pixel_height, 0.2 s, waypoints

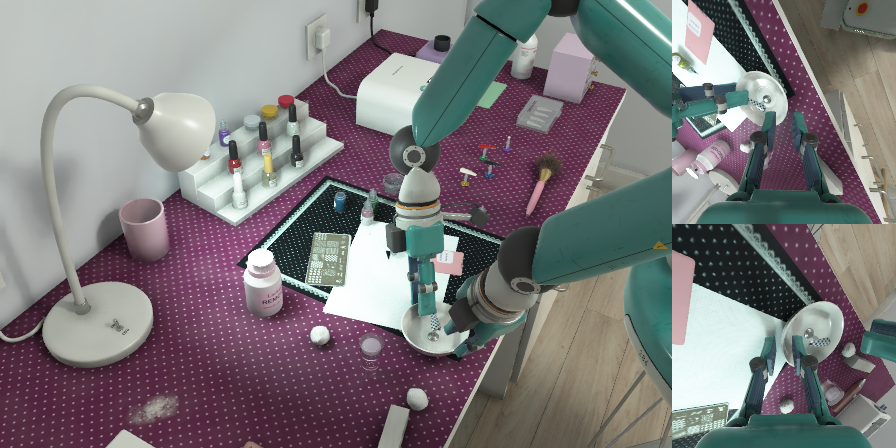R 136 743 700, 10 93 -36, 24 -37 -90, 21. L 174 704 598, -16 93 34, 39 37 -84, 21. Camera 777, 0 65 76, 100 -1 0

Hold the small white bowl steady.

R421292046500500500500 L458338064
